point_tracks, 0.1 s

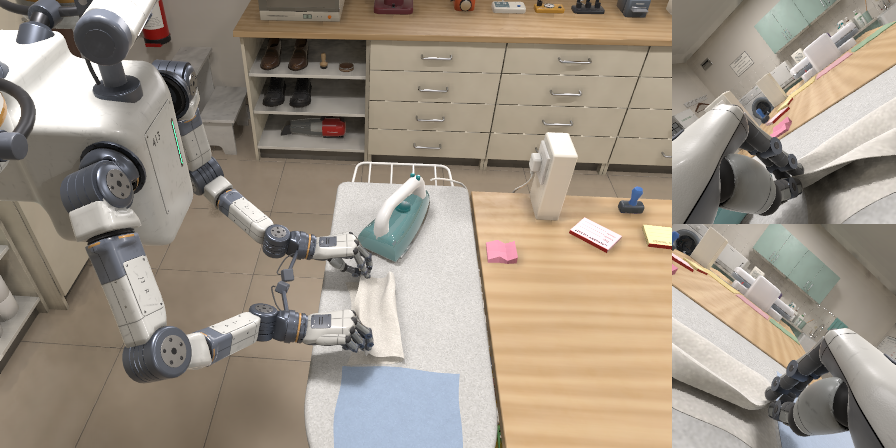R 60 247 1170, 65 58 48, 76 -49 -44, 0, tips 13 38 125, 24 49 125, 6 49 126, -10 43 56, -22 42 51. L 69 112 1323, 64 58 50, -77 49 42, 0, tips 16 -36 125, 24 -48 125, 7 -49 126, -10 -43 56, -22 -42 51. Camera 1875, -2 -75 -66
0: (325.5, 312.4, 1.112)
1: (359.9, 343.4, 1.174)
2: (367.4, 339.6, 1.165)
3: (0.013, 0.038, 0.125)
4: (0.024, 0.049, 0.125)
5: (0.006, 0.049, 0.126)
6: (-0.010, 0.043, 0.056)
7: (-0.022, 0.042, 0.051)
10: (331.4, 241.8, 1.263)
11: (360.9, 272.7, 1.327)
12: (367.6, 268.8, 1.319)
13: (0.016, -0.036, 0.125)
14: (0.024, -0.048, 0.125)
15: (0.007, -0.049, 0.126)
16: (-0.010, -0.043, 0.056)
17: (-0.022, -0.042, 0.051)

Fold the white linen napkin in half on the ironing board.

0: (321.0, 318.1, 1.105)
1: (355.3, 349.3, 1.168)
2: (362.9, 345.6, 1.159)
3: (0.016, 0.055, 0.120)
4: (0.022, 0.043, 0.123)
5: (0.006, 0.042, 0.122)
10: (325.1, 246.3, 1.258)
11: (354.5, 277.3, 1.322)
12: (361.3, 273.6, 1.314)
13: (0.016, -0.052, 0.120)
14: (0.022, -0.042, 0.123)
15: (0.006, -0.040, 0.122)
17: (-0.021, -0.041, 0.051)
